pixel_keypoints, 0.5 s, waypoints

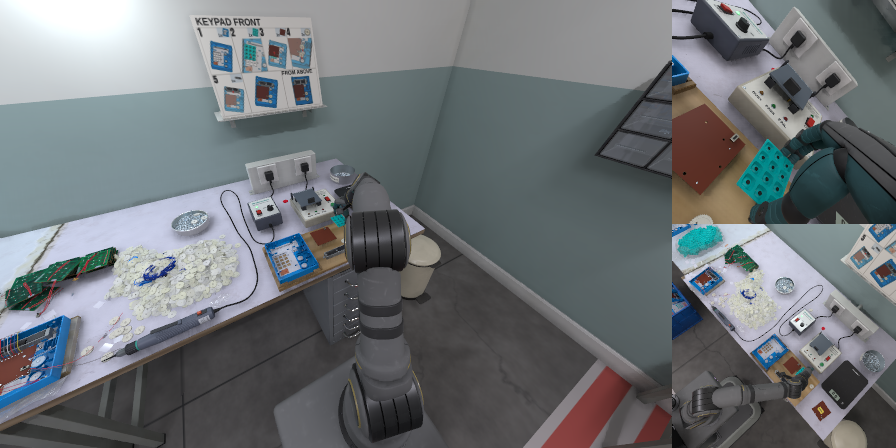R 21 -18 803, 0 75 66, -47 -58 66, 54, tips 13 5 104, 17 71 105, 4 72 105. Base. Head -29 41. Camera 579, 0 -76 -66

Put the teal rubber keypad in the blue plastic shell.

R451483368460536384454519379t500505500i500497500m500498500 B500500500
